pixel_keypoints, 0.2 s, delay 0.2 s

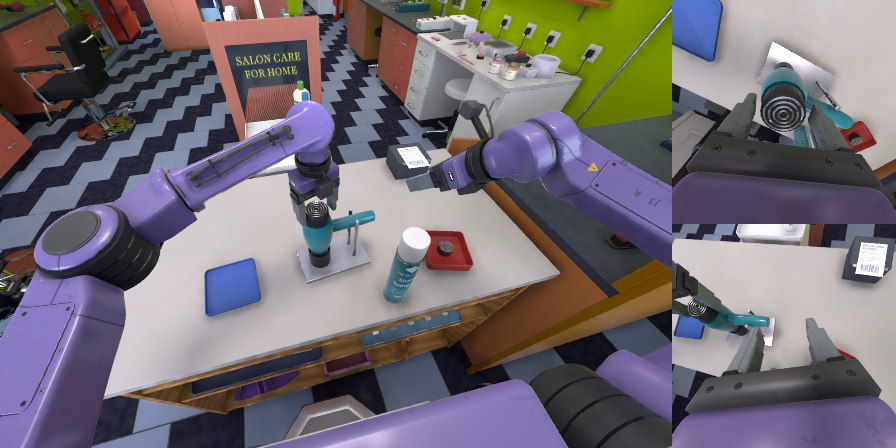R 188 -97 533, -40 3 92, 82 -44 37, 59. L -45 -31 588, -1 64 76, 81 -44 38, 74. Base. Head -12 50. Camera 650, 0 -64 -77

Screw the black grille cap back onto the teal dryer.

R638409500 L477413492497464495461490491 B500500500 E500500
